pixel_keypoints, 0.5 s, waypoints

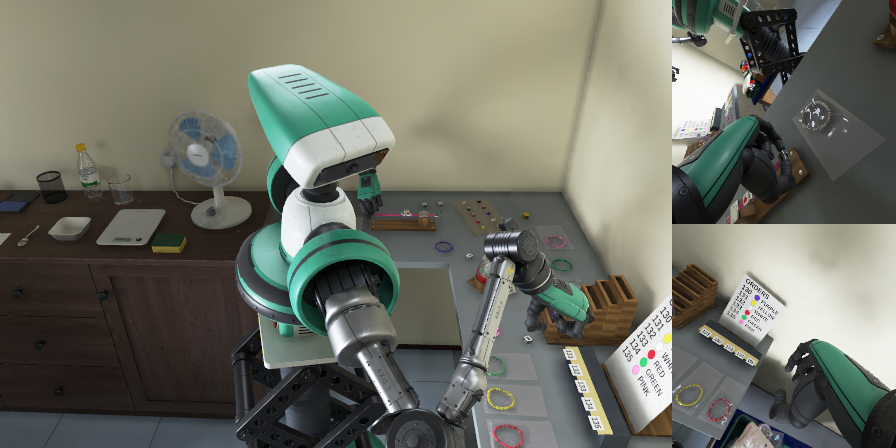R 385 192 999, 4 84 54, 100 1 -8, 17, tips 17 24 106, 17 69 108, 6 43 74, -10 40 66, -21 39 60. L 116 -27 1884, 29 84 47, 18 -53 83, 5, tips 18 -31 107, 18 -60 108, 7 -44 67, -10 -41 60, -21 -40 54. Base. Camera 1022, -3 -85 -53

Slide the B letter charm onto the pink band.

R729581500t500500500i500500500m500500500r500500500l500500500 L526440500535484498535488502t500499499i500503499m500500500r500500500l500500500 B500500500
